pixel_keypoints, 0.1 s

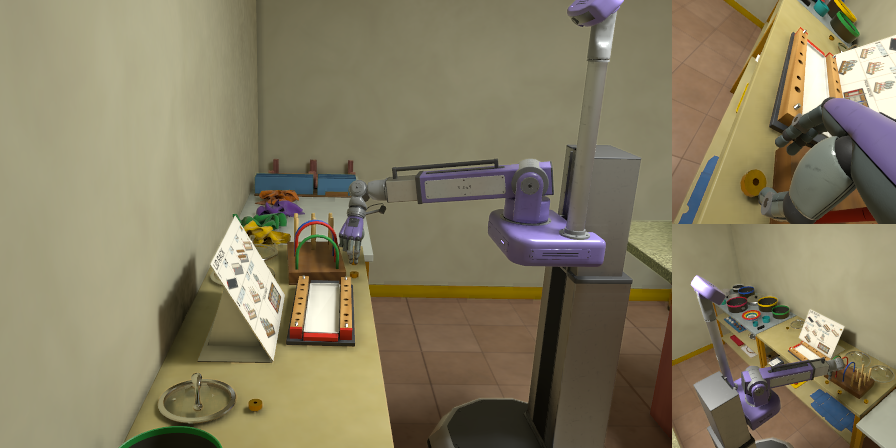R 66 112 2173, -2 96 29, -24 28 -93, 46, tips 15 17 122, 24 78 123, 6 79 122, -8 32 78, -18 32 70. Base. Camera 1659, 2 -96 -29

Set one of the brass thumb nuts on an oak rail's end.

R519506504519552501516560506t500502500i500499500m500499500r500500499l500500500 B500500500
